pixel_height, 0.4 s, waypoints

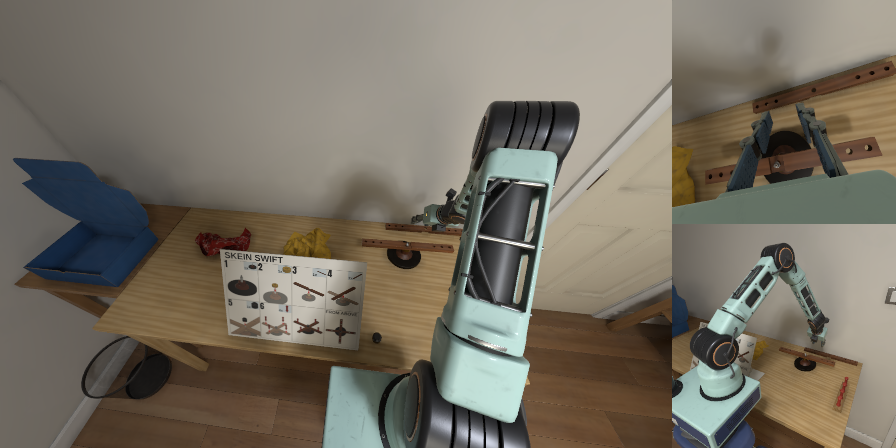R 342 644 625, -5 80 60, 99 13 -9, 44. Base. Camera 780, 0 72 69, 100 0 0

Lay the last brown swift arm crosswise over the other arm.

R432218118500563502500 B500500500
